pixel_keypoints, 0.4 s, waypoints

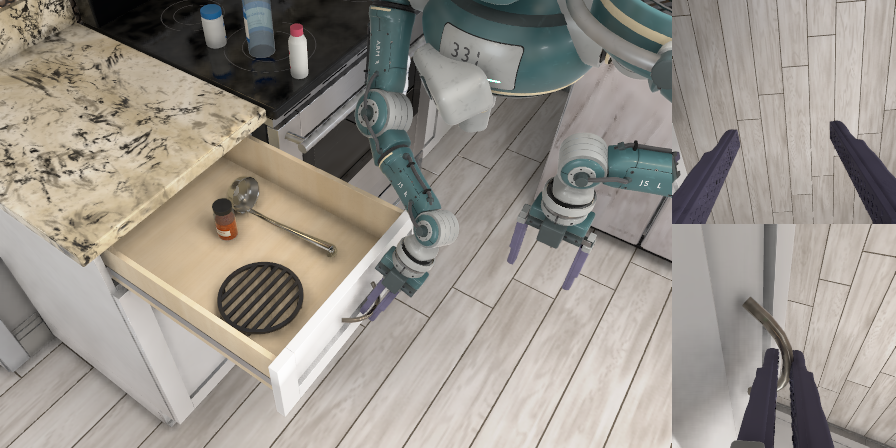R 64 161 1122, -43 67 60, 77 62 -14, 9. L 323 70 955, 1 67 75, 82 42 -39, 80. Camera 999, -1 -67 -75

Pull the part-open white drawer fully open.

R565567500529622499537633501 L723489499733586499673544499
